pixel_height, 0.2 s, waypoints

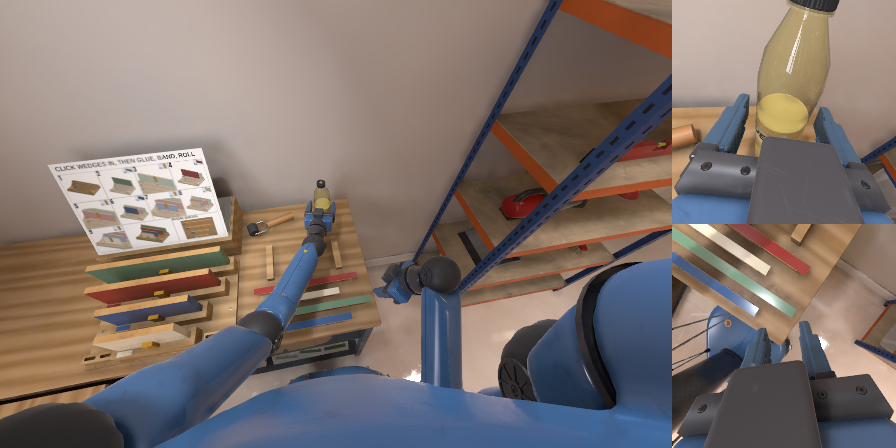R 131 664 265, -34 91 25, 60 0 80, 36. L -54 739 618, 8 26 96, 100 0 -8, 78. Base. Camera 841, 0 81 58, 100 0 0

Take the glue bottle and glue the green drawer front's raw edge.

R382285177 L321203102500500500500 B500500500
